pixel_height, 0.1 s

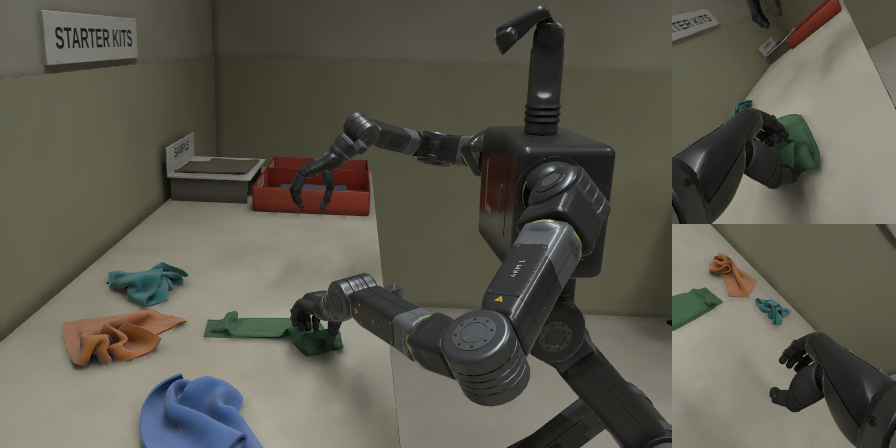R -47 400 1481, -9 100 -1, -99 -9 -15, 40, tips 15 19 124, 21 74 125, 4 74 125, -13 75 122, -28 77 109. L -13 575 1116, -14 95 28, 43 31 -85, 47, tips 15 -15 124, 21 -77 125, 4 -78 125, -12 -78 122, -27 -80 109. Base. Camera 602, 1 29 96, 100 -4 0

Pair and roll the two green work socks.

R311203202500500500501t500500500i500501500m500500500l500500500 L320334030517501508499t500499500i500500500r500500500l500500500 B500500500
